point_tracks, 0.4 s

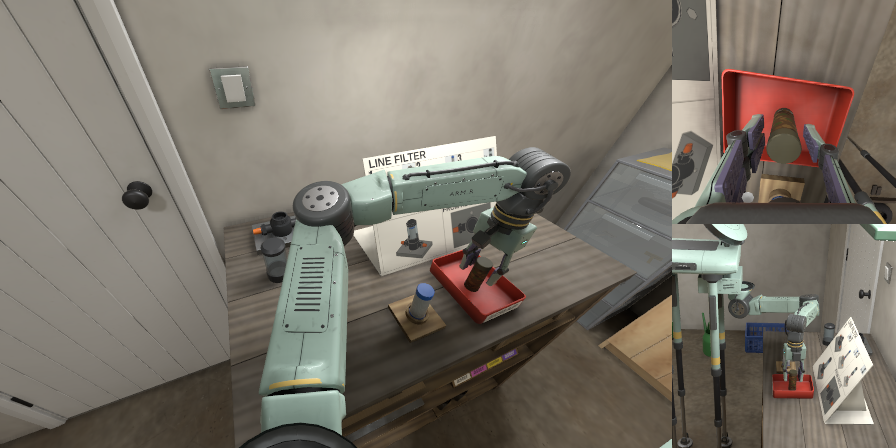R 337 105 569, 0 78 63, 49 55 -68, 50. Base. Head -21 39. Camera 510, 0 -78 -63
0: (501.8, 228.8, 0.494)
1: (467.0, 258.4, 0.593)
2: (493.9, 278.7, 0.545)
base: (0.000, 0.000, 0.000)
head: (-0.367, 0.681)

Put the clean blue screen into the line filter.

0: (510.7, 210.3, 0.461)
1: (471.1, 244.3, 0.562)
2: (501.8, 266.0, 0.512)
head: (-0.365, 0.681)
